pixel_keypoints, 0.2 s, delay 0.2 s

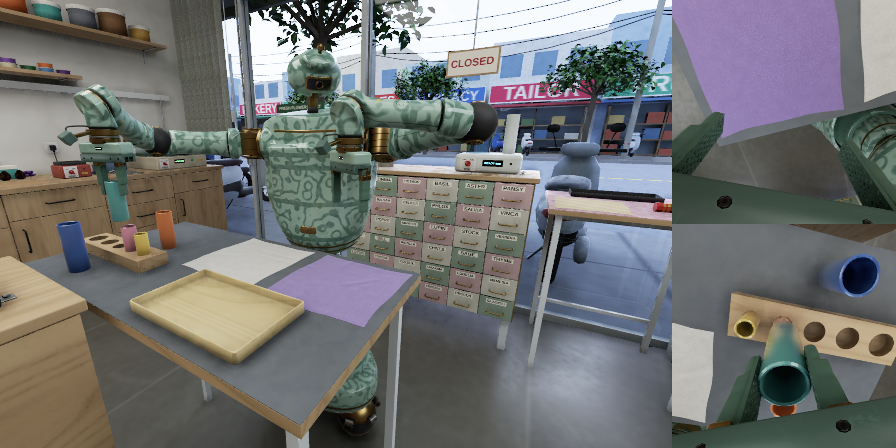R -576 -88 813, -1 96 28, -99 -4 10, 39. L 32 -53 761, 0 96 28, -50 -25 83, 110. Base. Camera 346, -1 -96 -28

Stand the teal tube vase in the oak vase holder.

R266392560283459559267459558 L513391500 B500500500
